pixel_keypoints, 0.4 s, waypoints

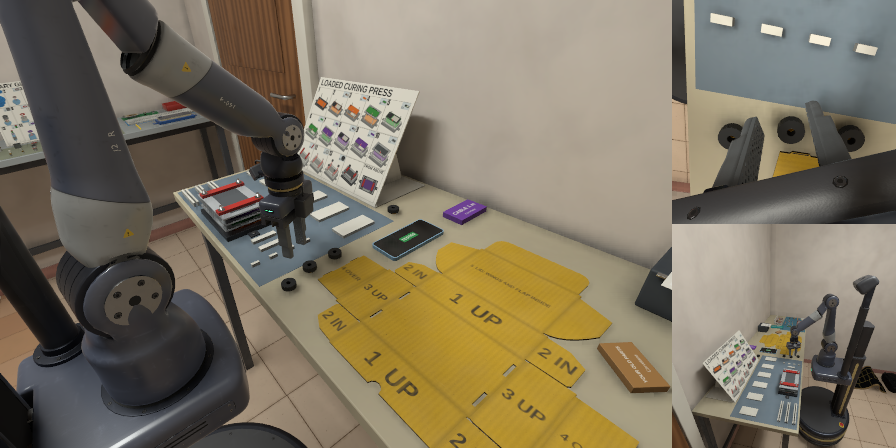R -82 41 705, 6 85 52, 44 -49 76, 39. Base. Camera 445, -7 -86 -51

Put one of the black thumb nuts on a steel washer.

R457455490457550489472525490 B500500500
